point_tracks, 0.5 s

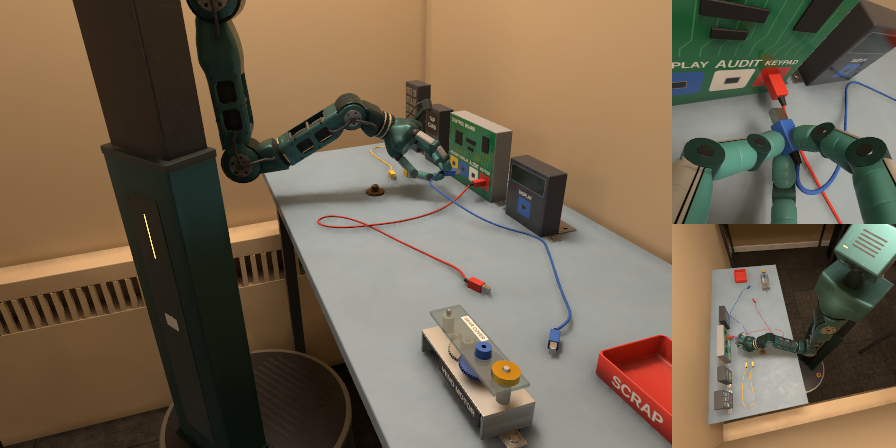R 237 -122 1099, 75 64 -18, -48 34 -81, 9, tips 0 -9 150, 13 8 153, -12 7 152. Base. Camera 461, -6 -89 -44
0: (400.0, 135.3, 1.120)
1: (443.4, 166.6, 1.111)
2: (439.4, 169.8, 1.087)
3: (0.000, -0.009, 0.150)
4: (0.013, 0.008, 0.153)
5: (-0.012, 0.007, 0.152)
base: (0.000, 0.000, 0.000)

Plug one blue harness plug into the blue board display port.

0: (395.5, 148.2, 1.199)
1: (440.3, 169.7, 1.169)
2: (437.9, 170.6, 1.152)
3: (0.000, -0.006, 0.149)
4: (0.003, 0.002, 0.147)
5: (-0.003, 0.002, 0.148)
